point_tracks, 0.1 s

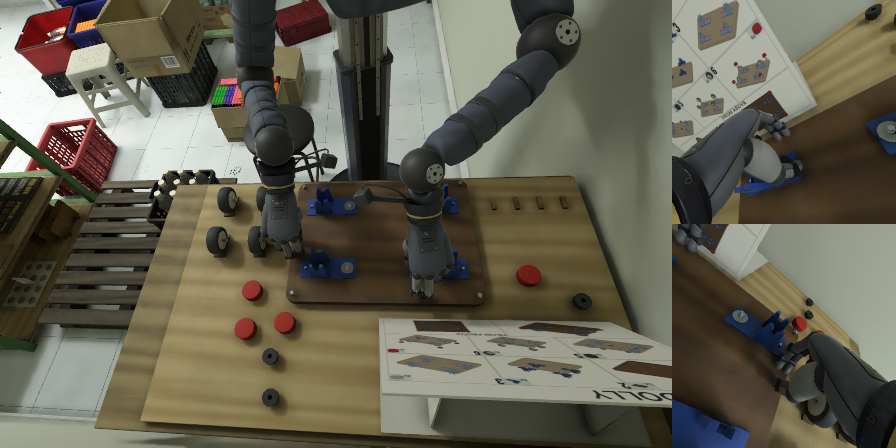R -83 43 746, 11 51 85, -4 86 -51, 12, tips 15 33 124, 24 60 125, 6 60 125, -10 41 66, -21 39 60. L 156 101 672, 10 51 86, -10 -85 52, 44, tips 22 -19 124, 24 -77 126, 6 -77 125, -10 -40 66, -22 -39 59. Camera 1548, -11 -50 -86
0: (284.0, 213.6, 0.643)
1: (297.8, 236.3, 0.754)
2: (296.3, 249.4, 0.738)
3: (0.015, 0.033, 0.124)
4: (0.024, 0.060, 0.125)
5: (0.006, 0.060, 0.125)
6: (-0.010, 0.041, 0.066)
7: (-0.021, 0.039, 0.060)
10: (421.4, 247.3, 0.569)
11: (410.8, 259.7, 0.688)
12: (418.0, 289.8, 0.656)
13: (0.022, -0.019, 0.124)
14: (0.024, -0.077, 0.126)
15: (0.006, -0.077, 0.125)
16: (-0.010, -0.040, 0.066)
17: (-0.022, -0.039, 0.059)

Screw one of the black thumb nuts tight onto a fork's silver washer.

0: (285.9, 217.0, 0.653)
1: (299.1, 238.7, 0.764)
2: (297.6, 251.7, 0.748)
3: (0.018, 0.034, 0.125)
4: (0.024, 0.060, 0.126)
5: (0.006, 0.060, 0.126)
7: (-0.021, 0.038, 0.060)
10: (426.4, 246.4, 0.571)
11: (414.8, 257.5, 0.692)
12: (422.8, 290.0, 0.657)
13: (0.016, -0.013, 0.124)
15: (0.006, -0.078, 0.125)
17: (-0.021, -0.039, 0.059)
